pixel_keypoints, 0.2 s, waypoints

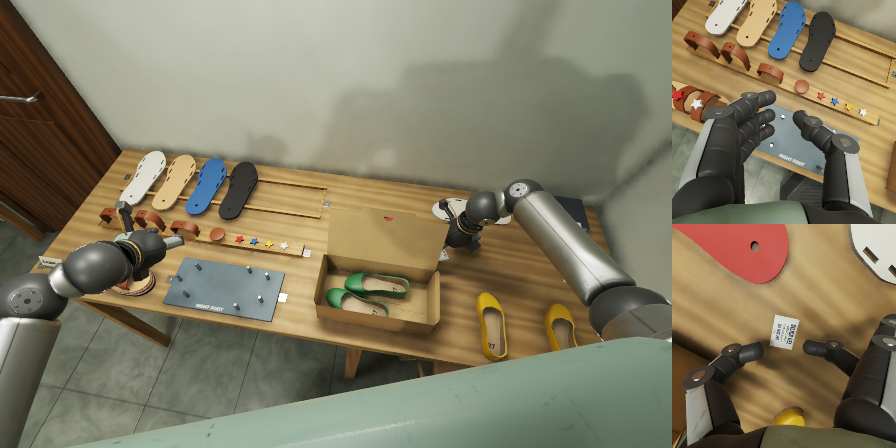R 309 68 912, -7 44 90, 87 -42 28, 41, tips 0 -31 129, 23 102 130, 0 28 130, -23 102 130. L -385 37 712, -10 -13 99, 99 -13 8, 20, tips 0 20 145, 23 -18 147, 0 -18 147, -23 -18 147. Base. Head -10 56. Camera 1630, 0 -56 -83

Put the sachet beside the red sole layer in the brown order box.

R621513518595545516614531516t500499500i500500500m500503501r500500500 L300540500339521500318525500t500500499i500500500m500500500r500500500 B500500500
